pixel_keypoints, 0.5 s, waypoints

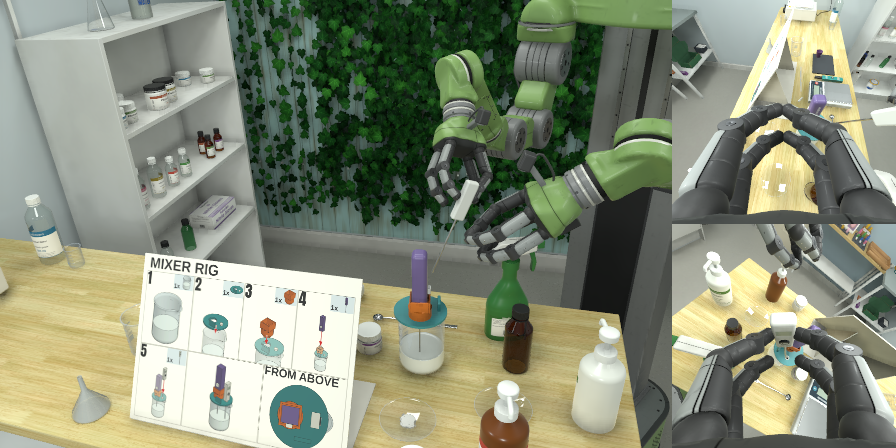R 220 -47 1006, -6 95 -31, -93 -16 -32, 18, tips 18 -17 146, 18 18 146, -18 20 146, -18 -20 146. L 219 29 855, -76 49 42, 17 -47 86, 0, tips 18 4 147, 18 -8 147, -18 -6 147, -18 6 147. Base. Camera 769, -7 -88 -47

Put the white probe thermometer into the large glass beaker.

R587389498593482493579481508t500515494i500480492m500500500r500500500 L715467500642521502643533498t500496498i500505498m500506497r500493497
